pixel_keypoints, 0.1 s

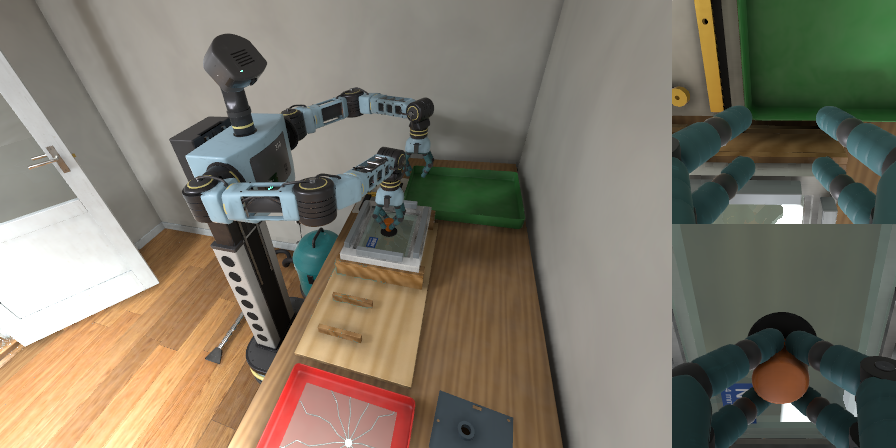R 174 -5 1014, 9 81 58, 94 13 -32, 0, tips 20 -7 129, 19 9 129, -19 10 130, -19 -13 130. L 295 -194 1139, 11 79 61, 94 13 -33, 38, tips 19 27 131, 19 -27 131, -19 -27 131, -19 27 131. Base. Camera 756, -11 -78 -61

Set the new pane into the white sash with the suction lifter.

R551456481549497497555498497t498510495i500482491m500480489r500520490 L581373500586420501573419498t500500500i500500500m500500500r500500500 B500500500
